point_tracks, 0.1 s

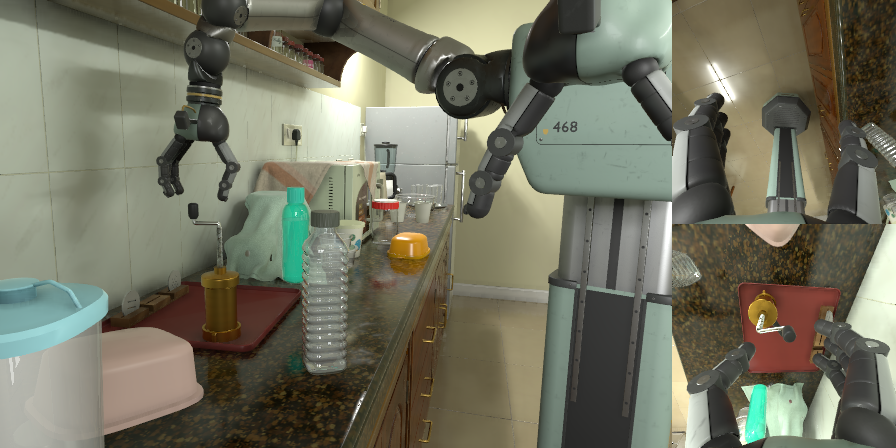R -243 -62 869, -11 98 16, -99 -11 3, 80, tips 0 -43 145, 23 42 147, 0 55 147, -23 42 147. L 174 -13 346, -1 99 16, -79 -10 61, 126, tips 0 76 145, 23 -74 147, 0 -74 147, -23 -74 147. Base. Camera 1191, 1 -99 -16
0: (202.0, 119.3, 0.850)
1: (225.7, 191.3, 0.867)
2: (169.9, 185.1, 0.870)
3: (0.000, -0.043, 0.145)
4: (0.023, 0.042, 0.147)
5: (0.000, 0.055, 0.147)
6: (-0.023, 0.042, 0.147)
10: (596.6, 26.2, 0.328)
11: (480.7, 197.6, 0.391)
12: (710.8, 214.4, 0.302)
13: (0.000, 0.076, 0.145)
14: (0.023, -0.074, 0.147)
15: (0.000, -0.074, 0.147)
16: (-0.023, -0.074, 0.147)
base: (0.000, 0.000, 0.000)

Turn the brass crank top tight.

0: (202.1, 119.3, 0.850)
1: (231.6, 192.0, 0.867)
2: (164.3, 184.4, 0.871)
3: (0.000, -0.055, 0.145)
4: (0.023, 0.054, 0.147)
5: (0.000, 0.066, 0.147)
6: (-0.023, 0.054, 0.147)
10: (597.2, 26.1, 0.328)
11: (481.0, 197.5, 0.391)
12: (711.2, 214.5, 0.302)
